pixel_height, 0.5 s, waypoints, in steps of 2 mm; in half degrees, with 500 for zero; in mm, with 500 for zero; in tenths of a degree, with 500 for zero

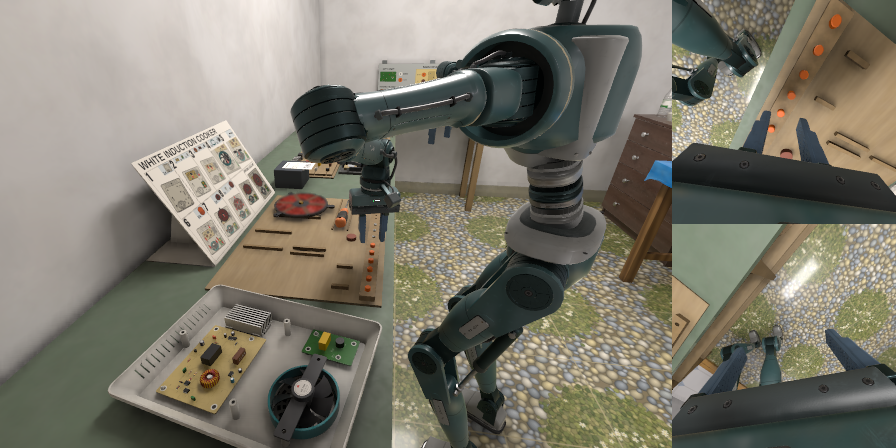R 359 293 1188, 0 100 0, 66 0 75, 110. L 85 418 718, -1 100 0, -99 -1 -12, 37. Base. Camera 1275, 0 47 88, 100 1 0

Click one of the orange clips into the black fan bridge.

R439136491 L372240420500502500500 B500500500
